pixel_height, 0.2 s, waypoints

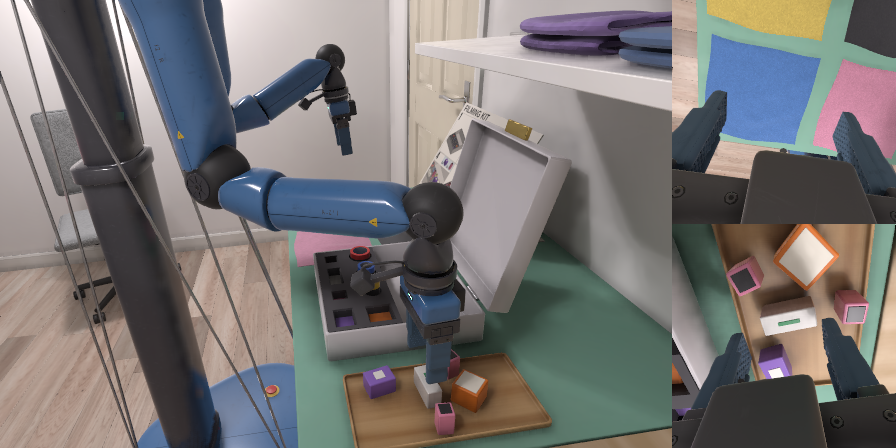R 101 443 480, 0 100 0, 19 0 -98, 64. L 2 315 1168, 10 99 1, 12 0 -99, 94. Base. Camera 517, -3 43 90, 100 6 0

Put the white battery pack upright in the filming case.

R426357072500500500500 L343144203 B500500500
